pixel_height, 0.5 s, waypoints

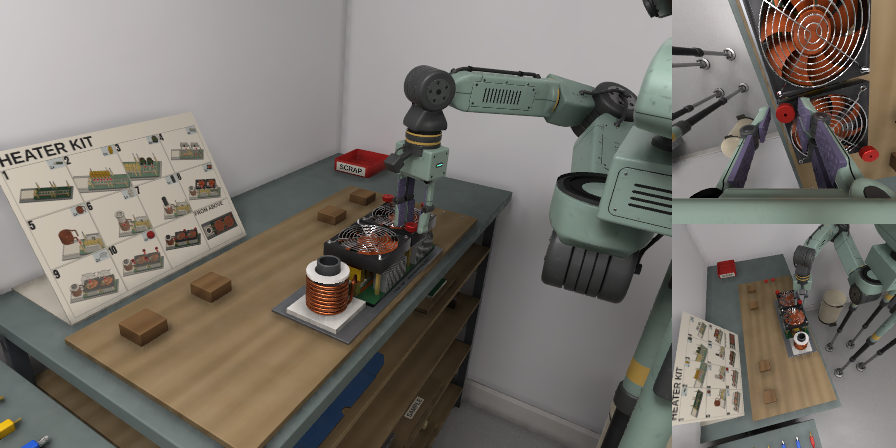R 163 383 852, 0 100 1, -65 0 76, 34. Base. Camera 514, 2 42 91, 100 -4 0

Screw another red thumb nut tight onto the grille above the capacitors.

R413211146500499500499 B500500500
